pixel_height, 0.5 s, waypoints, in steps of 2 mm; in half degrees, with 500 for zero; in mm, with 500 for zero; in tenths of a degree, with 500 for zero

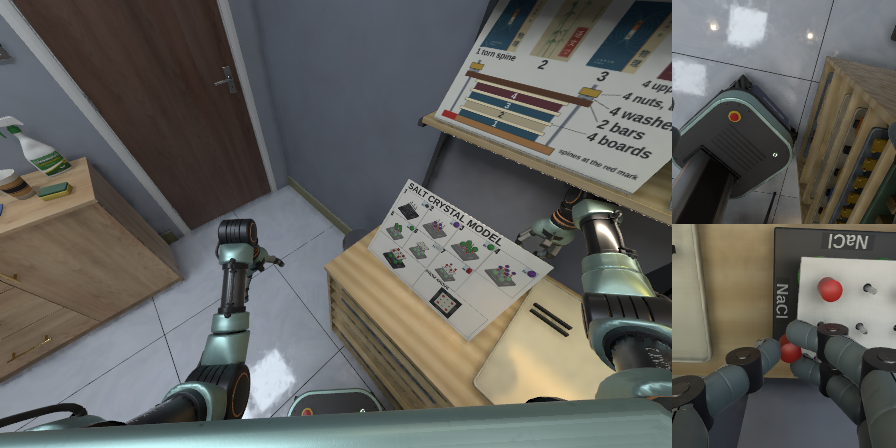R 601 596 393, -1 100 0, -72 -1 70, 4, tips 0 -10 146, 12 10 147, -12 11 146. L -233 654 334, 0 100 0, 65 0 76, 126, tips 0 75 145, 12 -74 147, -12 -74 147. Base. Camera 1500, 0 76 65, 100 0 0

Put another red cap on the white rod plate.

R520243451500500499496t500504499i500496499m500496499 L262278423
